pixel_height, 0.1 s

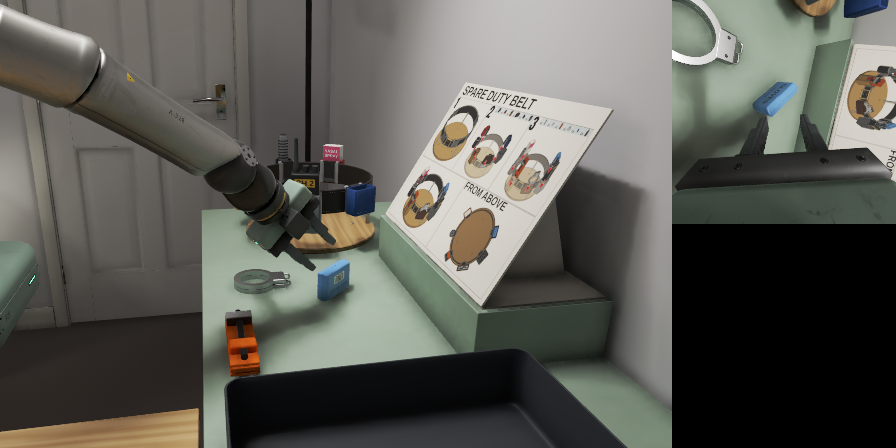R -23 337 871, 56 72 41, 59 -69 41, 44. Camera 434, 1 32 95, 100 -2 0

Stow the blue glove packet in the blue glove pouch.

R316252092522518516500
